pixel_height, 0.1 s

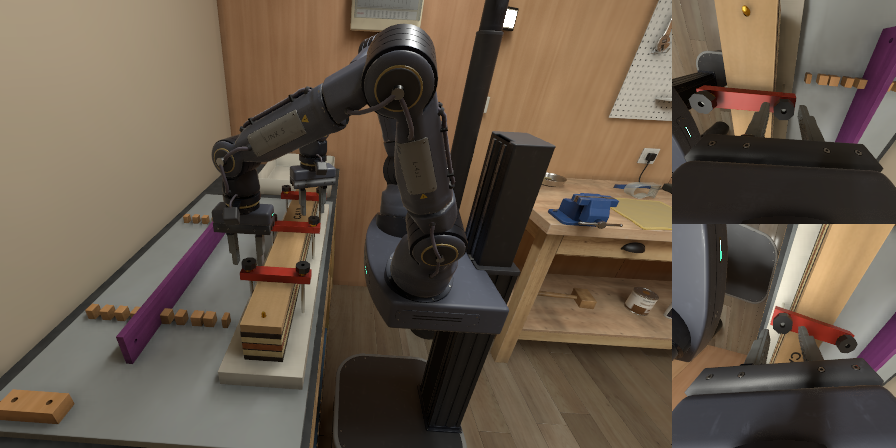R -47 378 789, 0 100 0, -93 0 -37, 41. L -169 393 565, 0 100 0, -100 0 4, 41. Base. Camera 590, 2 47 88, 100 -4 0

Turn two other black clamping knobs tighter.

R313211208500444500500 L248262184500456501500 B500500500
